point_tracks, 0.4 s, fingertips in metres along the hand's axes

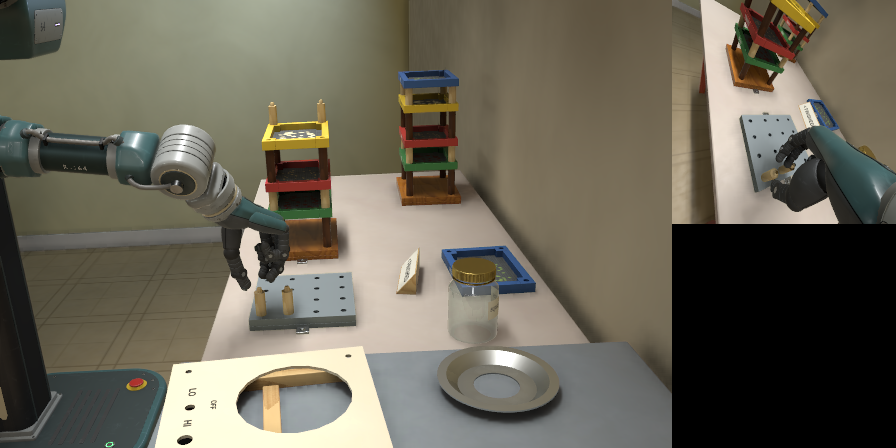R -116 76 969, 5 94 33, 70 -27 66, 24, tips 15 27 124, 24 66 125, 6 67 125, -10 40 66, -21 39 60. Base. Camera 469, -4 -94 -33
0: (247.6, 196.4, 0.929)
1: (243.1, 280.2, 0.955)
2: (266.9, 270.5, 0.984)
3 thumb: (0.015, 0.027, 0.124)
4 index: (0.024, 0.066, 0.125)
5 middle: (0.006, 0.067, 0.125)
6 ring: (-0.010, 0.040, 0.066)
7 little: (-0.021, 0.039, 0.060)
base: (0.000, 0.000, 0.000)

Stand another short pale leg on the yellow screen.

0: (249.8, 217.4, 0.939)
1: (247.6, 298.7, 0.968)
2: (266.5, 290.5, 0.991)
3 thumb: (0.015, 0.031, 0.124)
4 index: (0.024, 0.062, 0.125)
5 middle: (0.006, 0.062, 0.125)
6 ring: (-0.010, 0.041, 0.066)
